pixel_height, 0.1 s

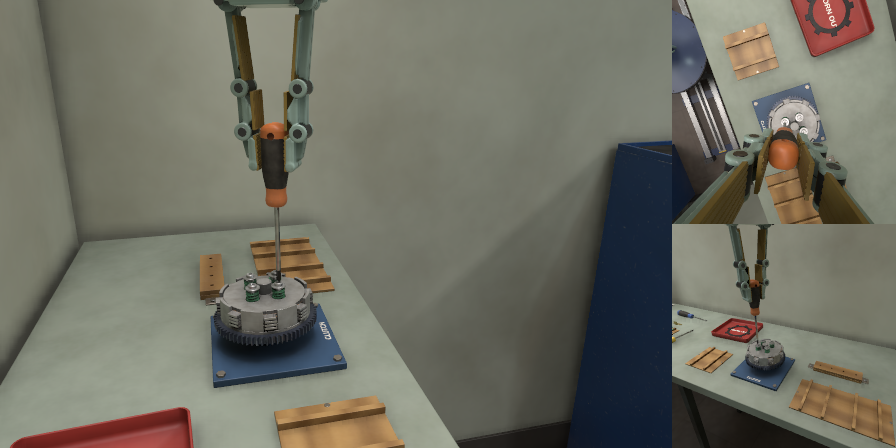R -74 119 632, 0 100 0, -98 0 21, 31. Base. Camera 395, 0 32 95, 100 0 0

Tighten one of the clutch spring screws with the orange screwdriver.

R274152271500494500491 B500500500
